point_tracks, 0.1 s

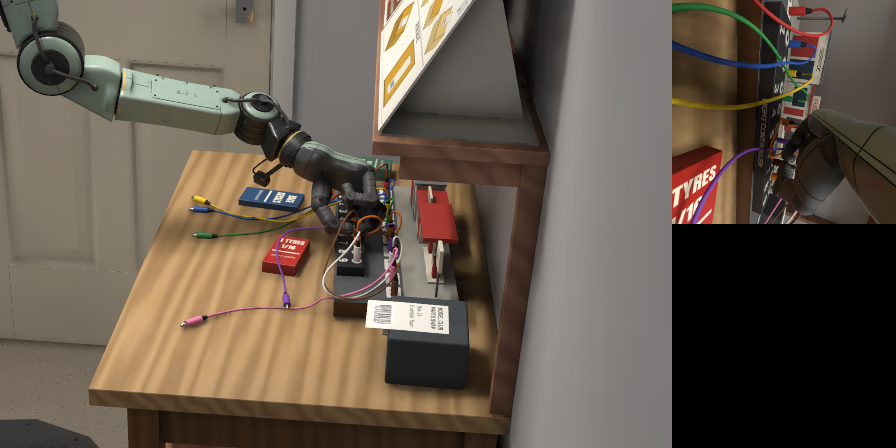R 35 17 1803, 23 84 -48, 95 -10 29, 0, tips 22 43 128, 25 69 129, 8 52 82, -13 50 72. Camera 866, 5 -90 -44
0: (339.1, 172.1, 1.861)
1: (350.8, 234.0, 1.800)
2: (362.6, 232.7, 1.806)
3: (0.022, 0.043, 0.128)
4: (0.025, 0.069, 0.129)
5: (0.008, 0.052, 0.082)
6: (-0.013, 0.050, 0.072)

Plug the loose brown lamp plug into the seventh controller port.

0: (338.6, 169.6, 1.861)
1: (343.8, 231.9, 1.797)
2: (368.6, 229.3, 1.809)
3: (0.023, 0.026, 0.129)
4: (0.023, 0.086, 0.130)
5: (0.008, 0.052, 0.086)
6: (-0.013, 0.049, 0.079)
